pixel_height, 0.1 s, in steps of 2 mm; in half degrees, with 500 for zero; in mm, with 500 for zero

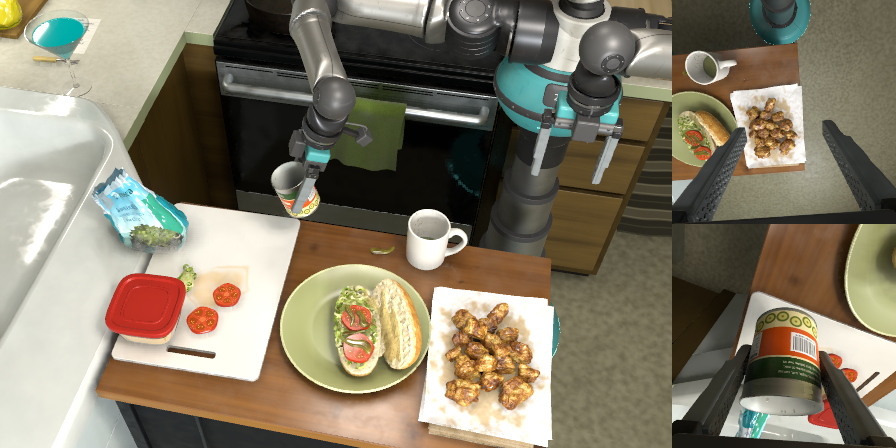R -77 1029 949, -32 95 -3, 11 0 -99, 67. L 350 835 811, 0 100 0, 98 0 -20, 80. Camera 2106, 0 76 65, 100 0 0

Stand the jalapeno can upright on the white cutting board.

R276195533499511516495 L565170636
